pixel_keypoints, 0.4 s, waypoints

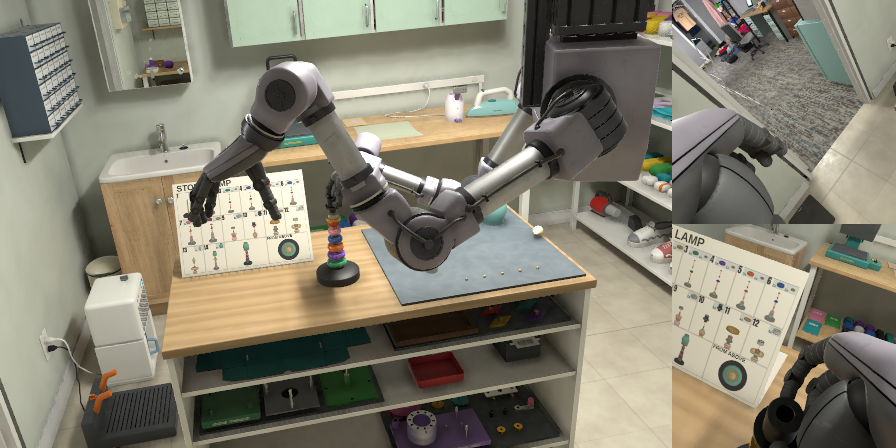R -10 -55 1757, -27 92 27, -21 -33 92, 18, tips 15 23 109, 23 70 109, 5 43 73, -11 41 65, -27 38 59. L -154 -17 969, 8 91 41, 98 0 -19, 96, tips 15 12 123, 26 -105 124, 5 -106 125, -16 -106 122, -40 -102 103. Base. Camera 901, -8 -91 -41

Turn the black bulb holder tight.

R496408514502470504487469494t500500500i500500500m500500500r500500499l500500500 L392375500438483500370483500 B500500500
